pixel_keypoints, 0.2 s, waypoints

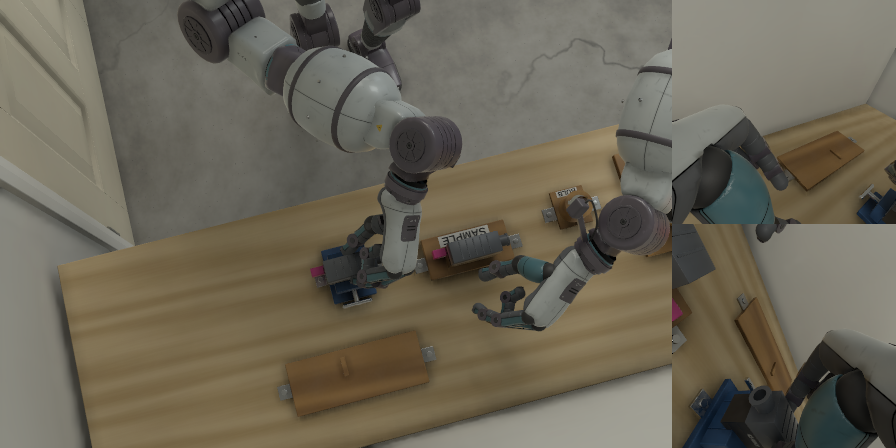R 33 65 1289, -63 32 71, 22 95 -23, 15, tips 17 34 152, 23 82 155, 9 56 79. L 242 110 1270, -70 1 71, 19 -96 19, 19, tips 21 -30 153, 23 -86 155, 9 -54 93. Base. Camera 1368, 0 -19 -98

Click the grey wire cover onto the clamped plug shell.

R568526502517551501520568504t508530491i505468489m500500500 L716610499651584499646623499t500500500i499501500m500500500
